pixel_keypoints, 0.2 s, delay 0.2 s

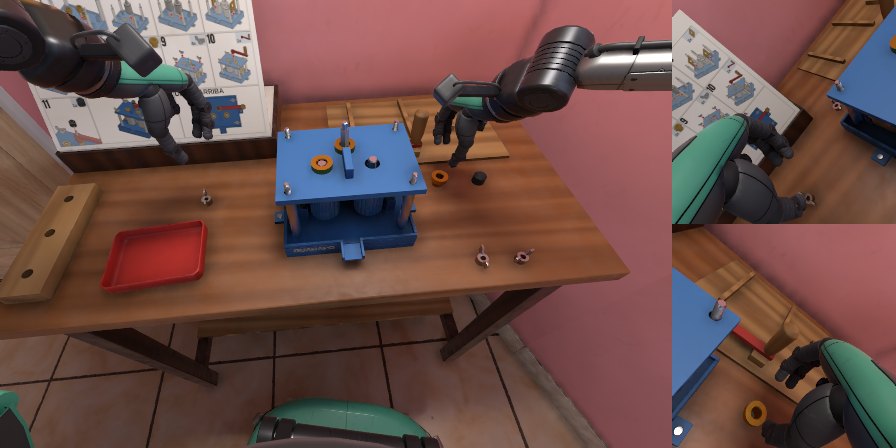R 200 -134 531, 0 56 83, -12 -82 56, 43, tips 15 17 124, 24 75 125, 6 76 126, -10 41 66, -21 39 59. L -208 -118 427, 2 59 81, -27 78 -56, 39, tips 15 -19 125, 24 -74 125, 6 -74 126, -10 -40 66, -21 -39 60. Base. Head 6 46. Camera 1267, -2 -58 -81

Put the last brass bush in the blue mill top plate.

R630322562612424556602391547t500500500r500500500l500500500 L310246501342398498367356504t500500500i500500500m500500500r500500500l500500500 B500500500
